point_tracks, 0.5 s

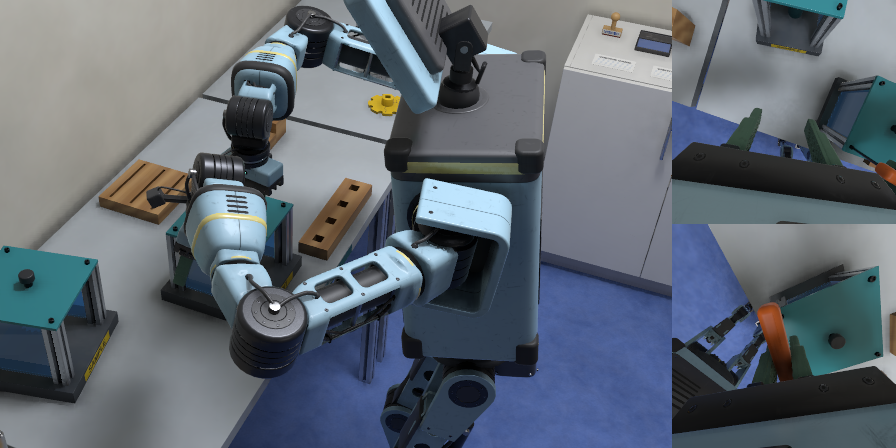R -156 -23 1739, -3 78 63, -85 -35 40, 17. L -253 70 1581, -33 70 64, 23 -60 77, 60. Base. Camera 1325, 3 -78 -62
0: (250.0, 158.0, 1.663)
1: (259.9, 214.0, 1.731)
2: (243.8, 207.0, 1.746)
10: (203.6, 214.9, 1.504)
11: (195.2, 249.7, 1.612)
12: (178.3, 279.3, 1.550)
base: (0.000, 0.000, 0.000)

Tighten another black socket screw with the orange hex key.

0: (251.8, 159.6, 1.660)
1: (257.1, 214.9, 1.729)
2: (251.5, 209.5, 1.742)
10: (203.8, 214.8, 1.504)
11: (195.3, 249.6, 1.611)
12: (178.5, 279.2, 1.550)
